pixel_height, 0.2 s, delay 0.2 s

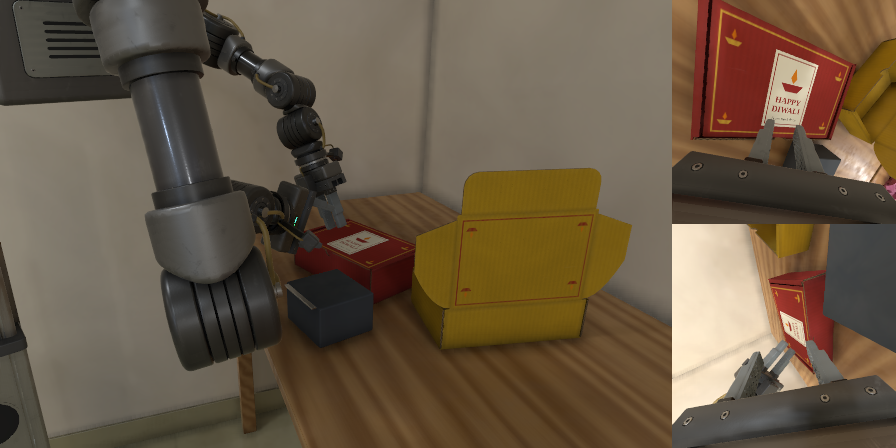R -28 309 855, 53 41 74, -32 91 -27, 60. L -1 351 990, 35 92 -19, 59 -37 -71, 27. Base. Camera 475, 0 34 94, 100 0 0

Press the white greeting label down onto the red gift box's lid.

R319224166500500500500 L302196167500500500532 B500500500
